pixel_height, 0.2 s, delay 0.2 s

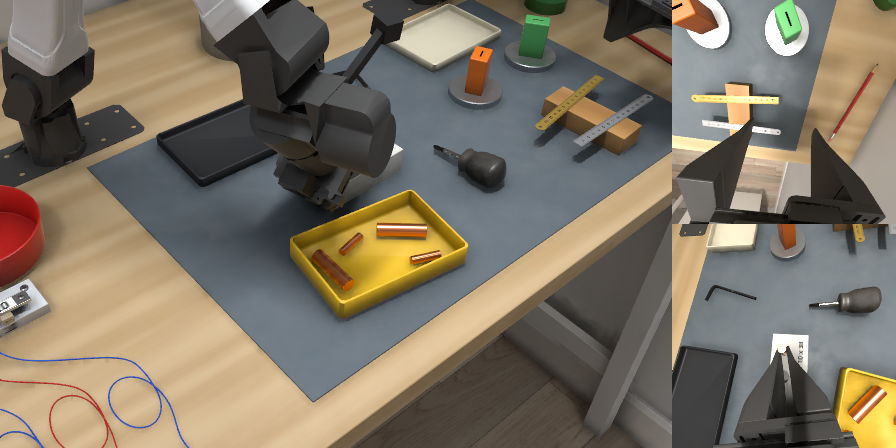R 48 535 701, 35 78 52, 83 0 -56, 9. L 364 476 858, -5 100 5, 78 1 62, 75. Camera 581, 2 69 72, 100 -3 0

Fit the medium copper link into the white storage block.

R366137044502500499495 L630021104
